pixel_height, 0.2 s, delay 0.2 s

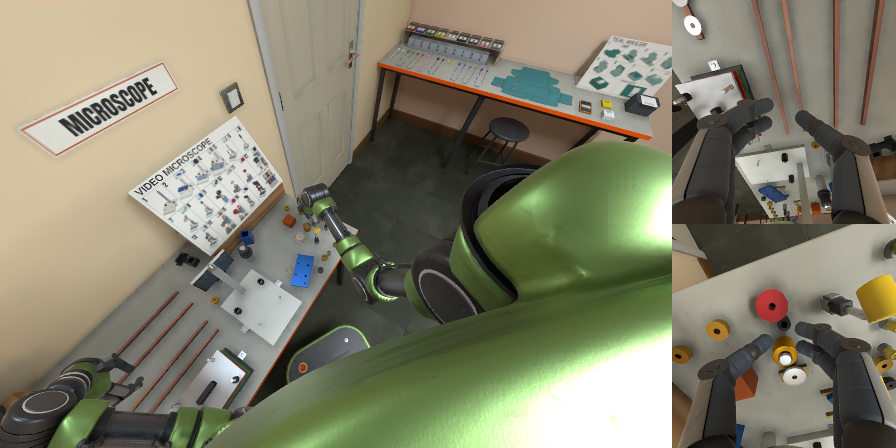R -107 833 534, 5 100 0, 73 -4 -68, 25, tips 0 -22 145, 12 20 146, -12 20 146. L -524 691 -34, 0 100 0, -66 0 75, 24, tips 0 21 145, 12 -20 146, -12 -20 146. Base. Camera 879, 0 85 52, 100 0 0

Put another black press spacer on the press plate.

R311220034500500500501t500500500i500500500m500500500 L129376188500500500501t500500500i500500500m500500500 B500500500
